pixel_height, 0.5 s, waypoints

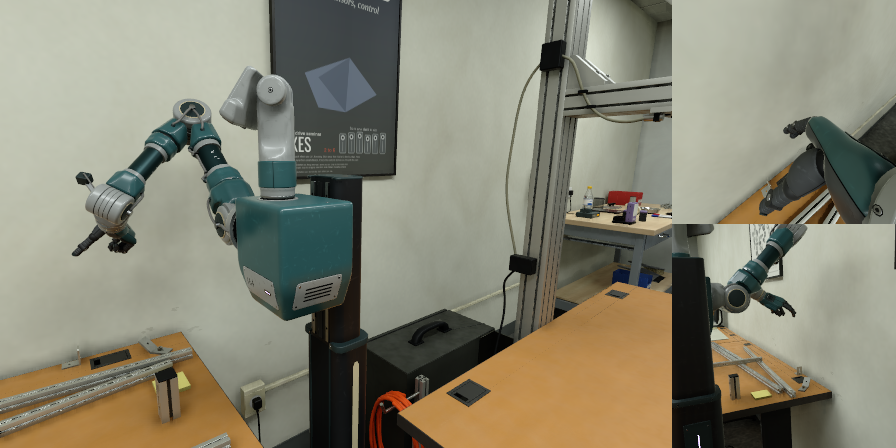R -613 239 914, -71 69 12, 24 8 97, 96, tips 15 -12 123, 23 106 124, 6 106 125, -10 39 71, -22 38 63. Camera 591, 0 18 98, 100 -1 0

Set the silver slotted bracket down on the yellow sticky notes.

R095263307483503509474t500518501i500480501m500482500r500501496l500501497
